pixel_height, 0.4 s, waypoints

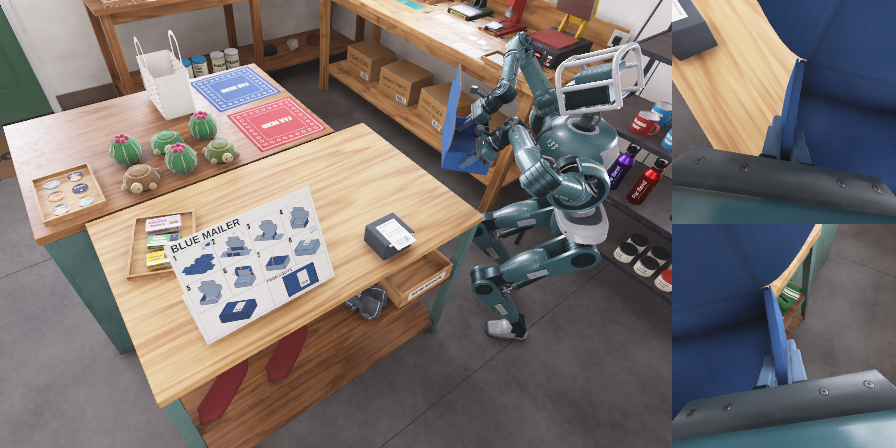R 527 900 1417, -58 80 12, 19 0 98, 9. L 486 897 1181, -60 79 11, 19 0 98, 9. Base. Camera 1054, 3 72 69, 100 -4 0

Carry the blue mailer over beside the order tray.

R459127155500501500492 L461163157500501500491 B472573433
